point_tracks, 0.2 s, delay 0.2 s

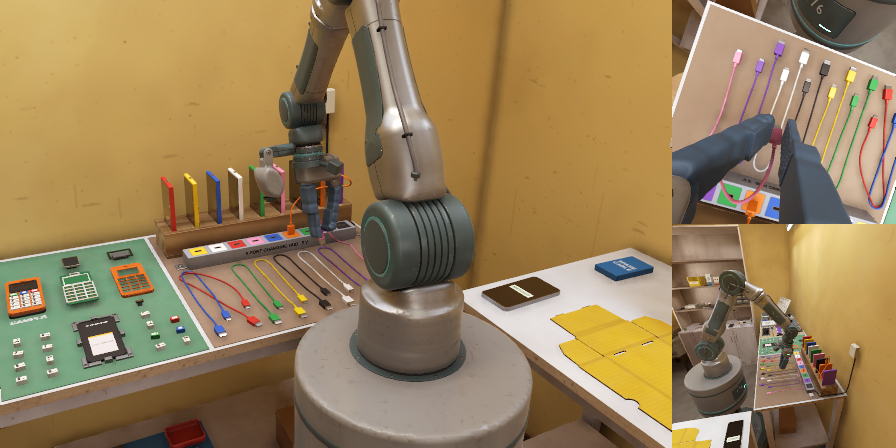R -36 15 1315, 12 98 17, -86 19 -47, 14. Base. Camera 622, 3 -92 -39
0: (309.6, 172.0, 1.295)
1: (324.5, 228.7, 1.323)
2: (310.0, 231.9, 1.307)
base: (0.000, 0.000, 0.000)

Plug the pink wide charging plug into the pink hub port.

0: (289.4, 166.2, 1.295)
1: (293.2, 220.1, 1.348)
2: (284.5, 221.8, 1.338)
